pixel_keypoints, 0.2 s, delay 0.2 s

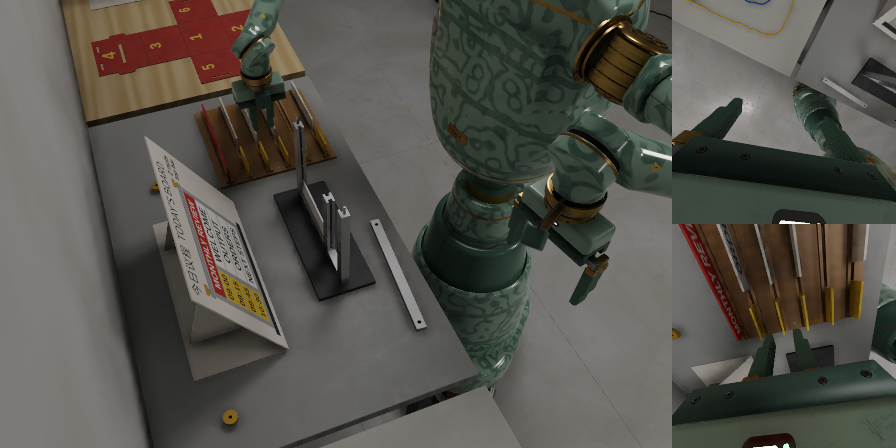R -172 -238 1538, 1 64 76, 93 -28 22, 26. L 284 55 885, 0 64 76, -55 -64 54, 110. Base. Camera 1155, 0 -64 -77

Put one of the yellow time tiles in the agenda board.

R422315526417377524436370524 L731471500 B500500500
